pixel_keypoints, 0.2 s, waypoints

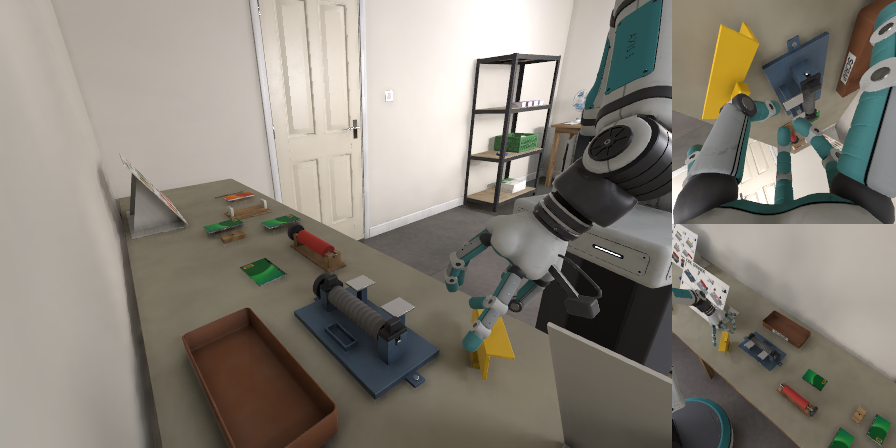R 199 100 479, -47 67 57, -64 -71 30, 25, tips 0 -20 146, 112 -36 129, 12 17 146, -12 17 147, -113 -36 129. Base. Camera 421, -6 -93 -36

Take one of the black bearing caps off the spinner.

R659508509621611498598579509i499499501m500500500r500500500l500500500 B500500500
